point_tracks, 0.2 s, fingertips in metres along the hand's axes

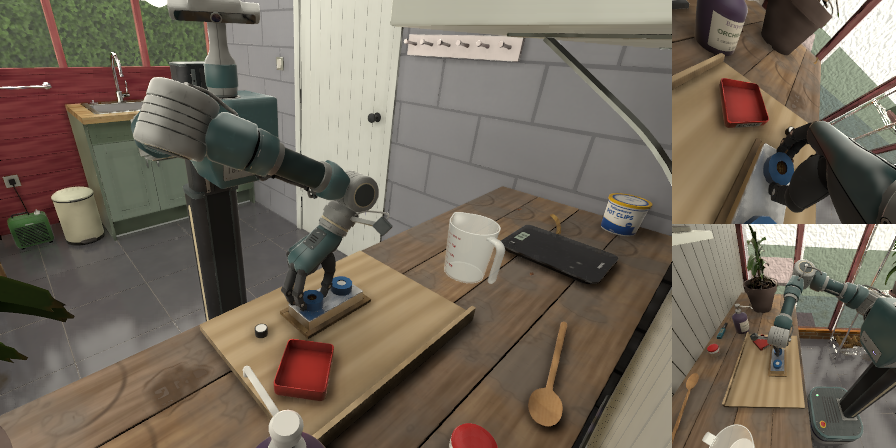R -47 142 705, -4 89 46, -79 25 -56, 38, tips 14 20 124, 24 73 125, 6 73 125, -10 42 56, -22 41 51. Base. Camera 507, 3 -89 -45
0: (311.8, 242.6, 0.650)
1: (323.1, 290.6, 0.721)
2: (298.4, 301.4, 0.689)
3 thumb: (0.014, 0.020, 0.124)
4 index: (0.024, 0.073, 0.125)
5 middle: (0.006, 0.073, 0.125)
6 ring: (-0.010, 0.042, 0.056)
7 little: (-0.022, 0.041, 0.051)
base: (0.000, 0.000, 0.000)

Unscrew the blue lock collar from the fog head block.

0: (311.7, 242.3, 0.650)
1: (316.3, 289.7, 0.722)
2: (306.0, 302.1, 0.687)
3 thumb: (0.016, 0.044, 0.118)
4 index: (0.023, 0.059, 0.122)
5 middle: (0.006, 0.060, 0.121)
6 ring: (-0.011, 0.042, 0.056)
7 little: (-0.021, 0.041, 0.051)
